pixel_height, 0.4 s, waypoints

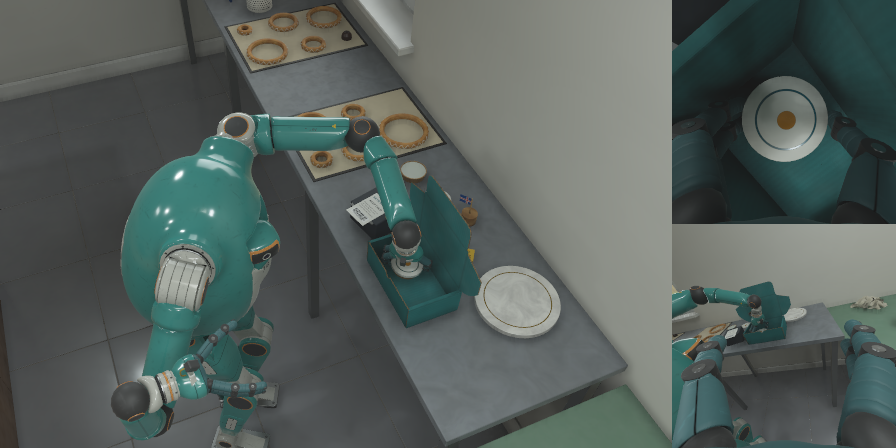R -170 1236 725, 87 11 48, 45 19 -87, 126, tips 0 -75 146, 12 74 147, -12 74 147. L 218 1519 1193, 11 93 35, 95 0 -31, 86, tips 0 56 145, 12 -48 146, -12 -46 147. Base. Camera 1548, 1 75 66, 100 -1 0

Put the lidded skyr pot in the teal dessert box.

R243356312 L405262030500500500507t500499500i500495500m500490499
